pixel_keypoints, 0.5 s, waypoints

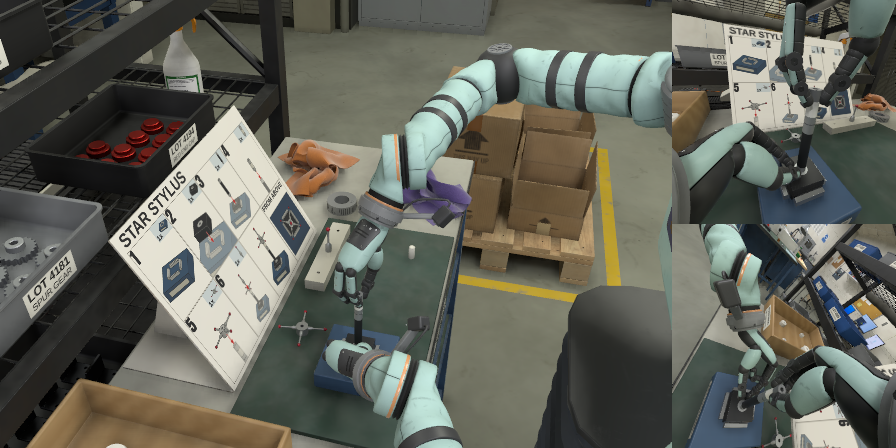R 33 102 924, 2 80 60, -74 42 -53, 3, tips 13 31 103, 20 47 105, 5 47 105. L 29 188 962, 21 11 97, 96 15 -23, 0, tips 15 -32 105, 14 -46 105, 5 -37 61. Base. Camera 1649, -2 -81 -59

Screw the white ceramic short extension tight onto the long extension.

R522507500528609490515606508t500502499i500498499m500498500 L502699502525690501512686501t498501499i500499501m500500499 B500500500
